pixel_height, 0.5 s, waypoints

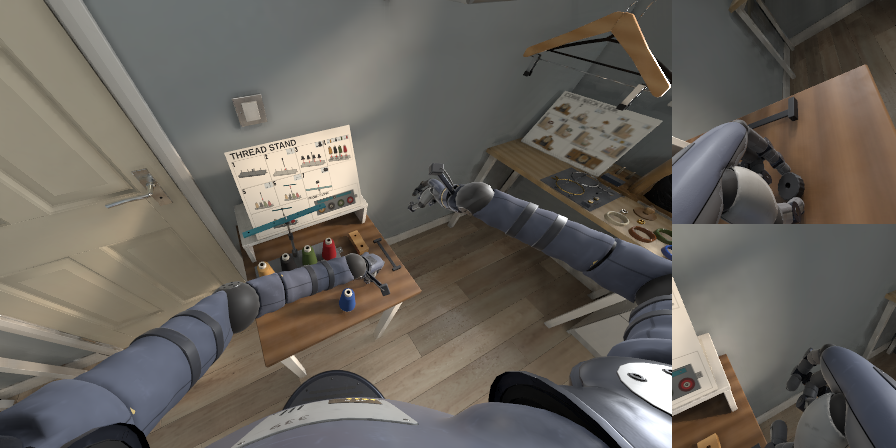R 233 495 500, -52 82 24, 41 0 91, 19, tips 17 23 106, 17 71 107, 7 43 74, -10 40 65, -21 40 59. L 130 750 368, 0 100 0, -69 0 -72, 15, tips 15 -25 124, 15 -67 126, 6 -43 74, -10 -40 66, -21 -40 59. Base. Camera 765, 0 77 63, 100 0 0

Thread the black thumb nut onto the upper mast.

R409200270500500500501t500500501i500500501m500500500r500500500l500500500 L371276014500500500485t501490498i501512497m500500497r500500497l500500498 B500500500
